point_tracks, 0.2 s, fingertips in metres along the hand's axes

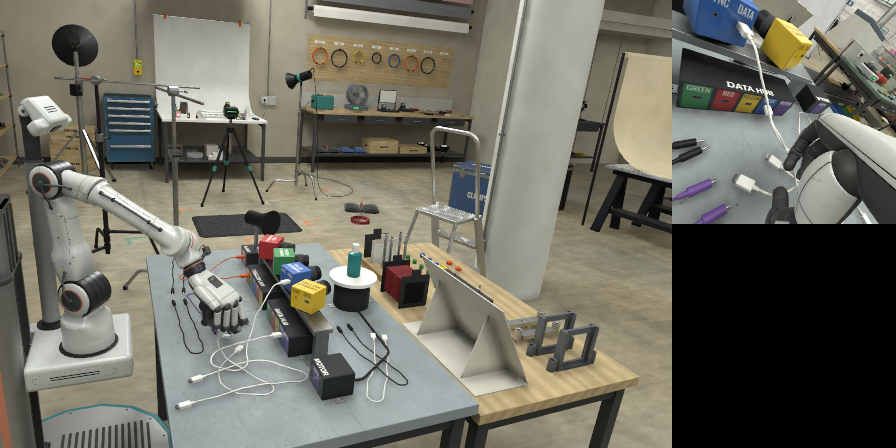R -333 318 1477, -8 95 29, 93 18 -32, 14, tips 25 42 155, 24 92 156, 9 62 105, -14 57 93, -30 56 84. Base. Camera 836, 8 -95 -31
0: (222.0, 293.9, 1.442)
1: (216.4, 329.8, 1.482)
2: (226.3, 332.7, 1.471)
3 thumb: (0.025, 0.042, 0.155)
4 index: (0.024, 0.092, 0.156)
5 middle: (0.009, 0.062, 0.105)
6 ring: (-0.014, 0.057, 0.093)
7 little: (-0.030, 0.056, 0.084)
base: (0.000, 0.000, 0.000)

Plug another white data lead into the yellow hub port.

0: (224.8, 293.1, 1.463)
1: (217.0, 329.8, 1.494)
2: (226.9, 332.8, 1.483)
3 thumb: (0.024, 0.041, 0.155)
5 middle: (0.009, 0.062, 0.106)
6 ring: (-0.014, 0.058, 0.093)
